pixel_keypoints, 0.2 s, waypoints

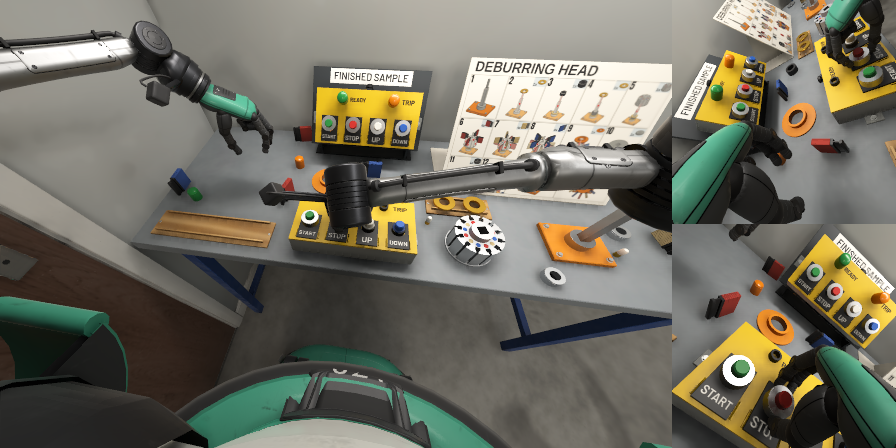R 7 -9 482, 0 57 82, 8 -82 56, 29, tips 13 24 124, 24 68 126, 6 68 125, -10 43 56, -22 42 51. L -201 -182 532, 1 57 82, -97 19 -12, 46, tips 15 -16 124, 24 -77 126, 6 -77 126, -10 -40 66, -21 -39 60. Base. Head 9 49. Camera 464, -2 -57 -82

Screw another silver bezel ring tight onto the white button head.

R501432499494498519508488481t508516497i498492498m500492497r500500500l501499500 L394306502402387503427382500t501500500i500500500m500501500r500500500l501500500 B500500500 E500500
